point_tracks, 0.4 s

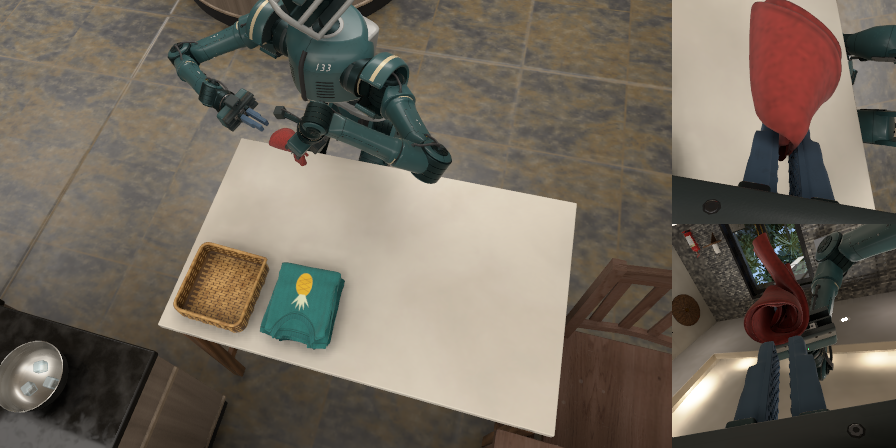R -203 -272 1407, 76 50 -41, 61 -76 21, 10. L -93 -198 1361, -25 19 95, 63 -71 31, 9. Base. Camera 1407, -8 -46 -88
0: (230.7, 105.3, 1.457)
1: (257.2, 127.1, 1.404)
2: (264.1, 119.2, 1.410)
10: (308.5, 131.5, 1.247)
11: (303.2, 144.2, 1.365)
12: (295.9, 151.5, 1.356)
base: (0.000, 0.000, 0.000)

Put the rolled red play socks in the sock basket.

0: (230.9, 105.3, 1.456)
1: (257.3, 127.1, 1.404)
2: (264.3, 119.2, 1.410)
10: (308.8, 131.5, 1.246)
11: (303.1, 144.4, 1.365)
12: (296.4, 151.2, 1.356)
base: (0.001, -0.001, -0.042)
